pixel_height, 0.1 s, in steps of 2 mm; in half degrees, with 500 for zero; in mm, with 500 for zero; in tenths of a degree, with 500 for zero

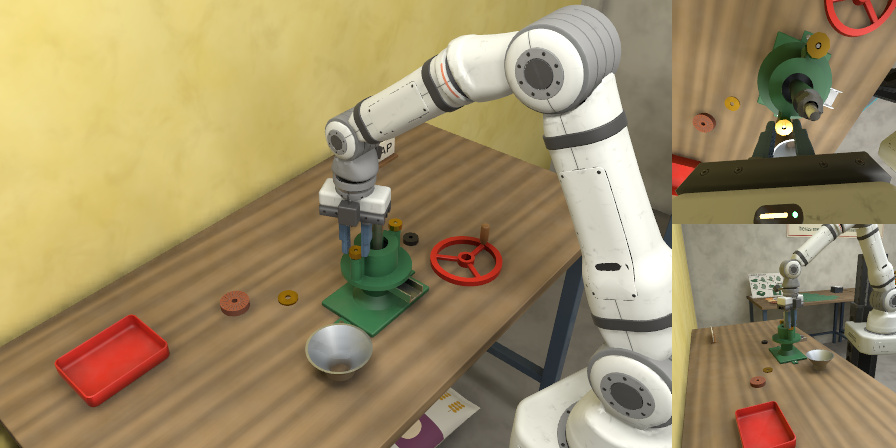R 11 729 897, 0 100 -1, 95 0 -31, 24. Base. Camera 1709, -2 60 80, 100 3 0

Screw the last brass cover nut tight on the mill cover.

R355246490500560499476 B500500500
